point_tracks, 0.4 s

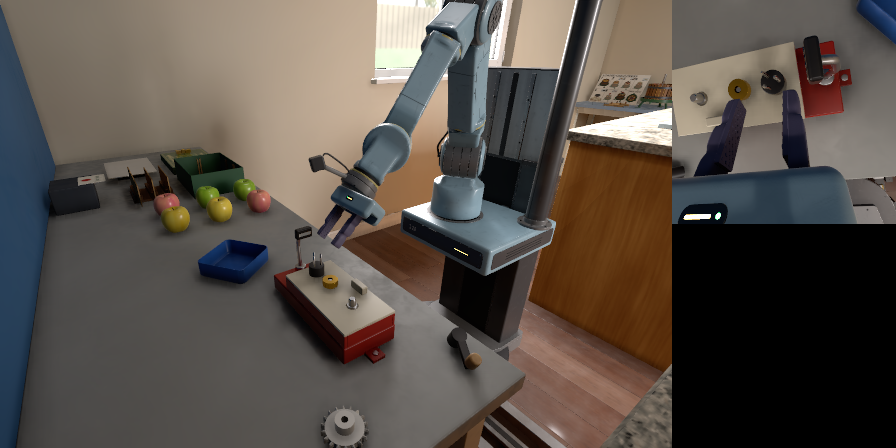R -18 14 652, -59 81 -6, -55 -34 76, 36. Camera 1214, -1 -91 -42
0: (363.7, 177.6, 0.660)
1: (333.6, 236.6, 0.631)
2: (317.1, 225.6, 0.673)

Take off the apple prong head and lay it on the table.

0: (356.6, 185.9, 0.657)
1: (326.0, 245.6, 0.629)
2: (309.9, 234.0, 0.671)
